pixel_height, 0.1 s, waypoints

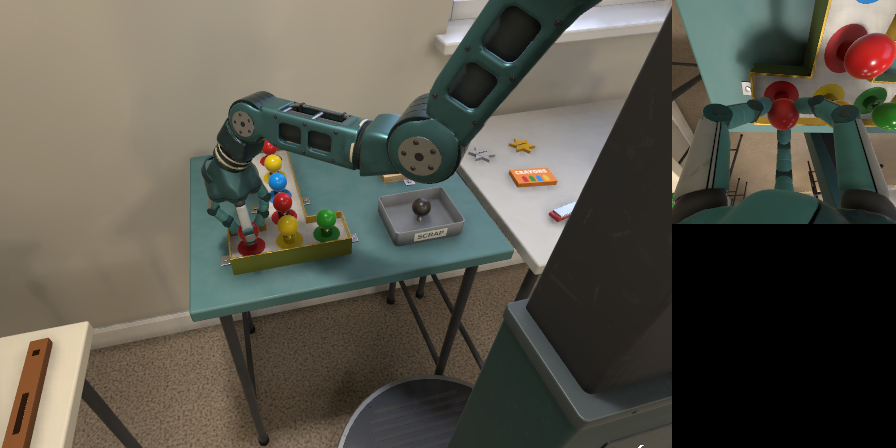R -169 561 588, 9 100 -2, 98 -9 -19, 32, tips 0 -25 152, 20 12 151, -22 13 152. Base. Camera 637, 0 68 73, 100 1 0

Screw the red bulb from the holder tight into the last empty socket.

R247228076501501500485t500520491i476486486m525486486 B500500500
